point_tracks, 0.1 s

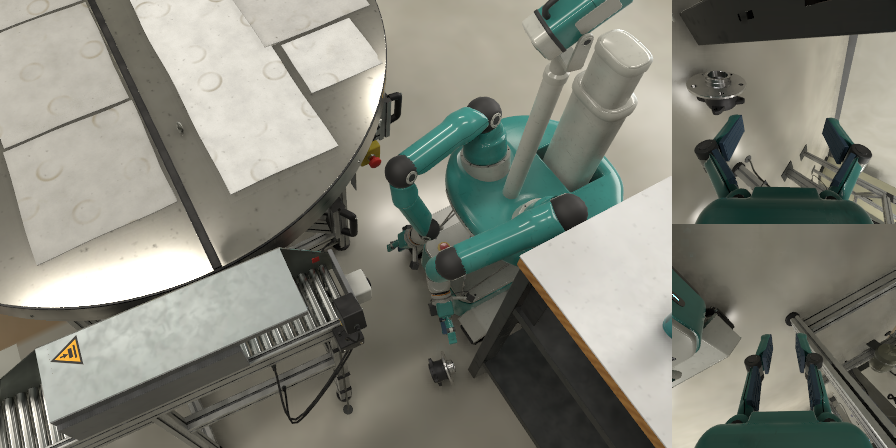R 209 83 2122, -36 28 89, -93 0 -38, 30. L 373 376 1981, 21 97 12, 3 12 -99, 96. Camera 2212, -5 -49 -87
0: (410.8, 237.6, 2.015)
1: (400.9, 246.5, 2.131)
2: (388.2, 246.6, 2.113)
10: (441.8, 302.7, 1.967)
11: (452.6, 343.1, 1.924)
12: (445.1, 332.3, 2.039)

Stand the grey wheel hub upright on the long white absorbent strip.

0: (410.4, 240.3, 2.032)
1: (400.6, 249.0, 2.148)
2: (388.0, 249.1, 2.129)
10: (441.2, 304.9, 1.984)
11: (451.8, 345.1, 1.940)
12: (444.4, 334.2, 2.056)
